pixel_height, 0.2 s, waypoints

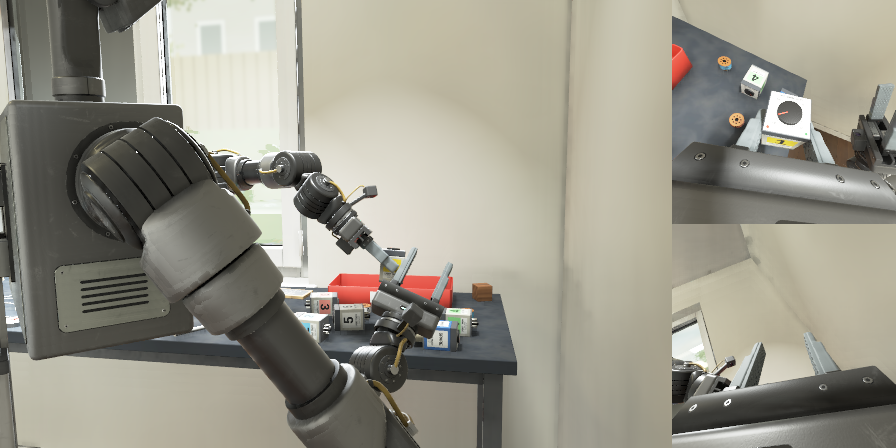R 159 194 971, 48 -71 52, 88 37 -30, 55. L 108 228 1130, 73 67 -16, -9 -14 -99, 47. Camera 390, 0 13 99, 100 2 0

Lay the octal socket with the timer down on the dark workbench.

R429262196500500500500 L382282124512496491490
